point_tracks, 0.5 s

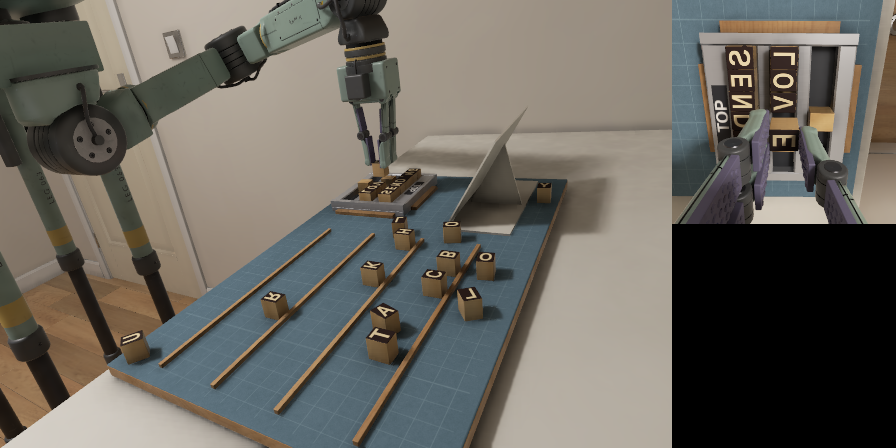R 72 -118 755, 16 91 39, -84 -8 54, 21. Base. Camera 295, -16 -91 -39
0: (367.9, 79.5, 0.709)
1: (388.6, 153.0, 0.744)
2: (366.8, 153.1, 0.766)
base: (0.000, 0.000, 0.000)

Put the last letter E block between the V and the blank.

0: (370.3, 93.7, 0.718)
1: (388.6, 165.6, 0.756)
2: (371.1, 165.4, 0.773)
